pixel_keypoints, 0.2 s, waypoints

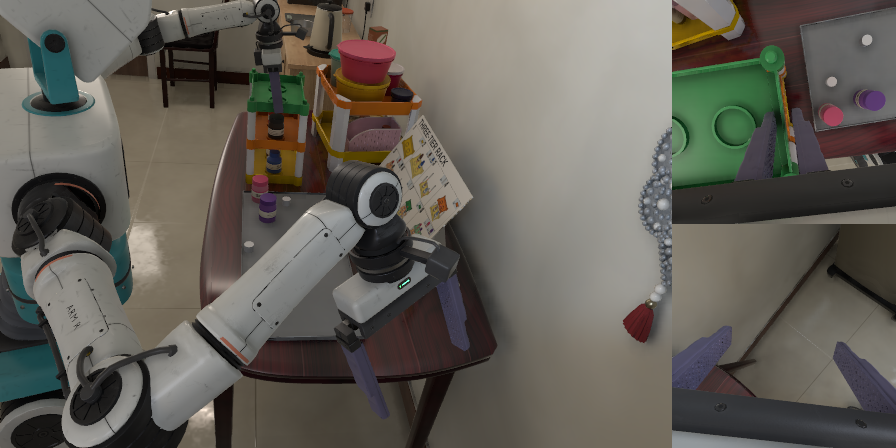R 106 183 659, 30 83 47, -78 50 -38, 128. L -159 -325 1453, 5 80 60, 10 59 -80, 20. Base. Camera 1626, 12 -81 -58

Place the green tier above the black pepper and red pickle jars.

R560608500 L437259500442327502442320498 B500500500
